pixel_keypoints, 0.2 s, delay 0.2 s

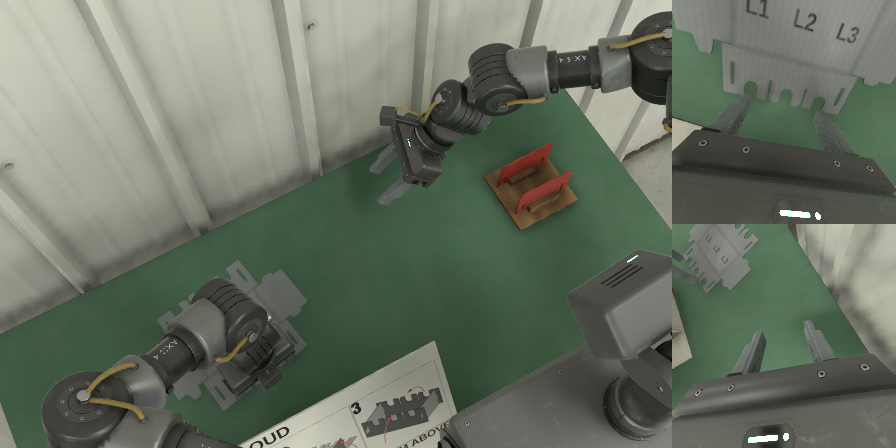R 78 -70 1467, -55 52 66, -19 -84 51, 54. L -118 243 1419, 4 38 92, 78 -59 21, 88. Camera 1423, -5 -40 -92

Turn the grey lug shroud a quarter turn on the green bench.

R588375500 L418696515453693513402754514
